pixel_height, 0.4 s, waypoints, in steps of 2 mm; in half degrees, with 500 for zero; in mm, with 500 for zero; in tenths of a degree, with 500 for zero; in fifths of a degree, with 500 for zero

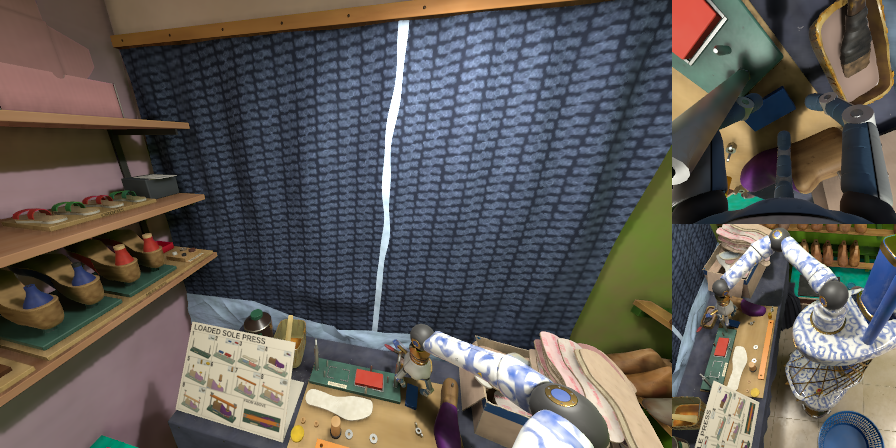R 279 821 545, 5 99 12, 99 -6 12, 55, tips 0 -36 146, 31 18 147, -31 18 146. Base. Head -13 21. Camera 1633, 0 36 93, 100 0 0

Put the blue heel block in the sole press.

R412385396501499500491t500506499i493496498m506497498 B499500500
